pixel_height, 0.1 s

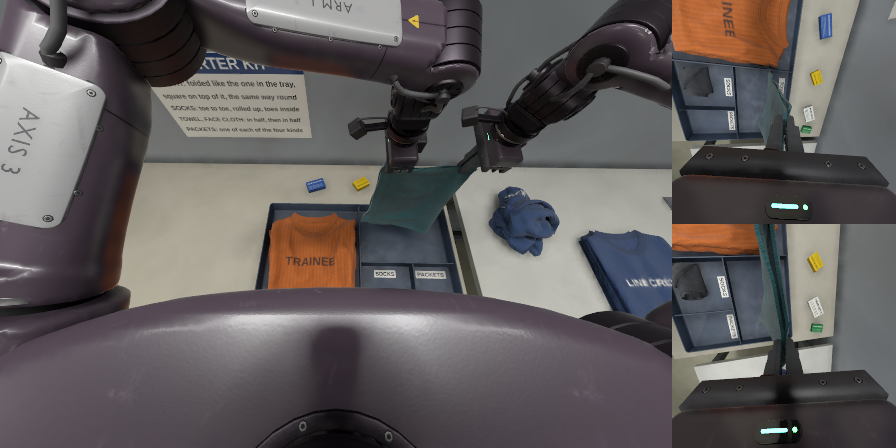R 297 405 353, -9 98 20, 1 -20 98, 5. L 124 406 353, 2 98 20, -1 -20 98, 4. Base. Head 0 63. Camera 783, 0 89 45, 100 0 0

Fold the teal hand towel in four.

R463165378500500500499 L389166377500500500496 B500496500 E501500
